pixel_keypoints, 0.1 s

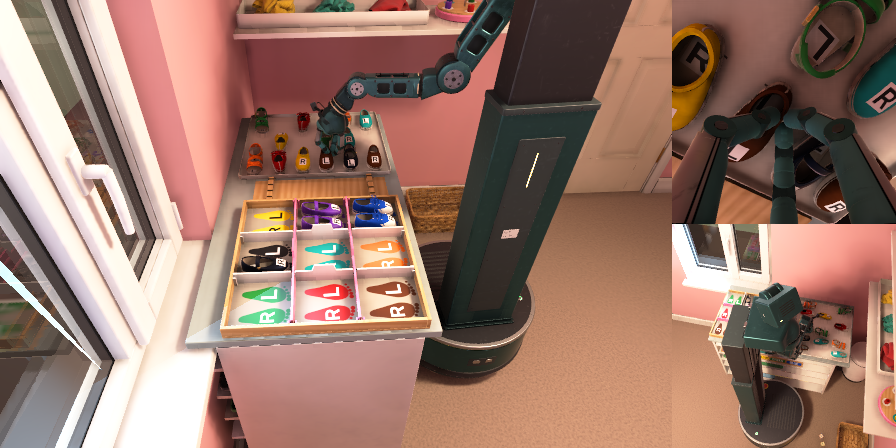R -14 -242 1398, -3 64 76, 98 -13 16, 4, tips 0 -13 153, 7 4 153, -8 5 154. Base. Camera 758, -1 -76 -65

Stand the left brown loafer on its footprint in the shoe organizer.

R496336492488383492501381494t500527482i470483473m531482471 B500500500
